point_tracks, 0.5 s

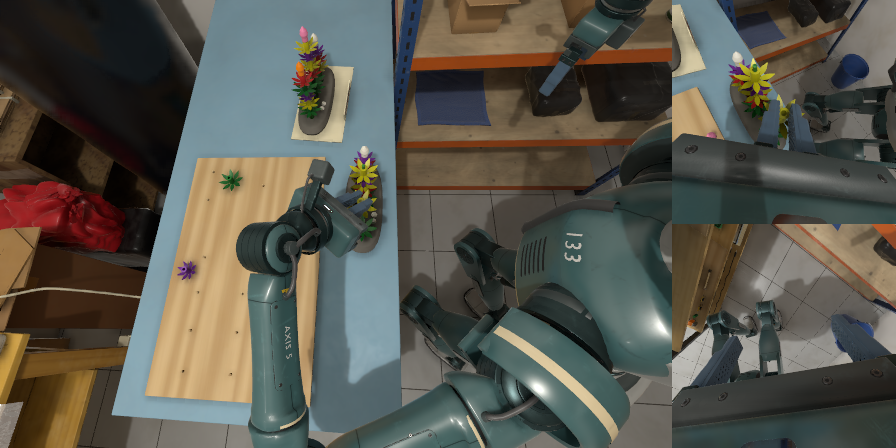R 443 -296 576, 8 33 94, 73 -66 17, 110. L 42 -39 517, 59 -32 74, 72 63 -29, 12. Base. Camera 681, -9 -33 -94
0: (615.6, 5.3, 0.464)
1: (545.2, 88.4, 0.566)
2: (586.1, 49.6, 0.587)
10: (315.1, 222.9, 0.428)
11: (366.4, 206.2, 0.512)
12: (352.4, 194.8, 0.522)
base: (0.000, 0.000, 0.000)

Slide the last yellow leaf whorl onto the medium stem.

10: (317.3, 225.1, 0.439)
11: (364.5, 206.2, 0.525)
12: (356.0, 199.3, 0.531)
